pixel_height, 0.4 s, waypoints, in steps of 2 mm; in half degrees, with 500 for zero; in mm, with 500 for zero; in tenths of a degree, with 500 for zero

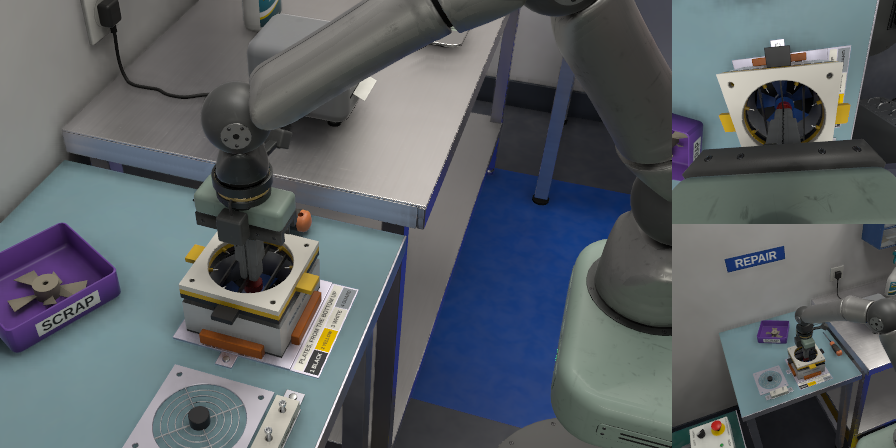R -105 709 747, 0 100 0, 94 0 -35, 1. Base. Camera 1586, 0 65 76, 100 0 0

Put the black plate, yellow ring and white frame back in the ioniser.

R251271435500500500499 B500500500
